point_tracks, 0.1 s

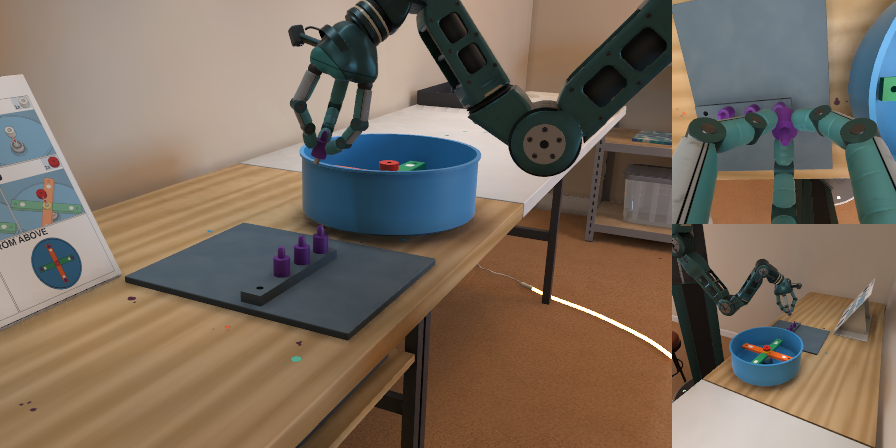R -18 -117 971, -28 90 34, 88 10 47, 16, tips 0 -15 152, 14 8 152, -15 8 152. Base. Camera 370, 1 -95 -31
0: (346.7, 54.3, 0.930)
1: (310.2, 136.8, 0.963)
2: (333.1, 140.8, 0.979)
3: (0.000, -0.015, 0.152)
4: (0.014, 0.008, 0.152)
5: (-0.015, 0.008, 0.152)
base: (0.000, 0.000, 0.000)

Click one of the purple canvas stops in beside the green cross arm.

0: (354.5, 49.6, 0.976)
1: (331.2, 131.6, 1.015)
2: (344.8, 133.1, 1.022)
3: (0.000, -0.001, 0.145)
4: (-0.003, -0.002, 0.142)
5: (0.001, -0.002, 0.142)
